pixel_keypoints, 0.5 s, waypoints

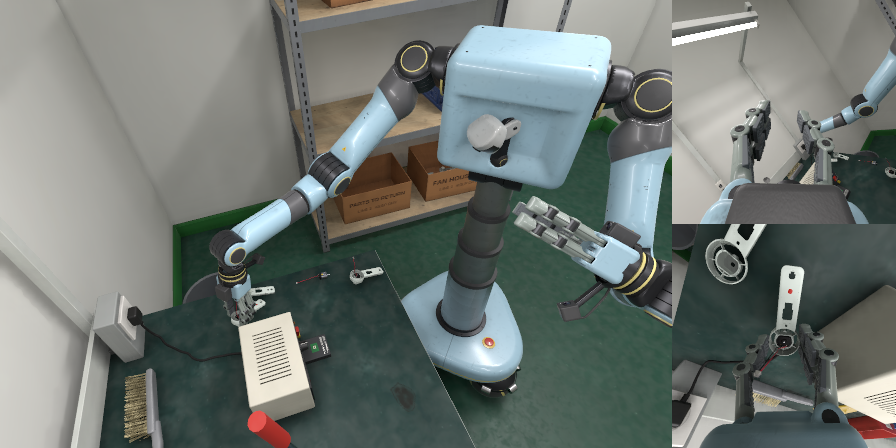R -254 240 1033, -5 81 59, 87 32 -37, 39. L 272 -18 570, -84 -52 14, 23 -12 96, 36. Camera 942, -8 -71 -70

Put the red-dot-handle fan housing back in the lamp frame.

R400597519397638517411650521 L763546500682477500691483500
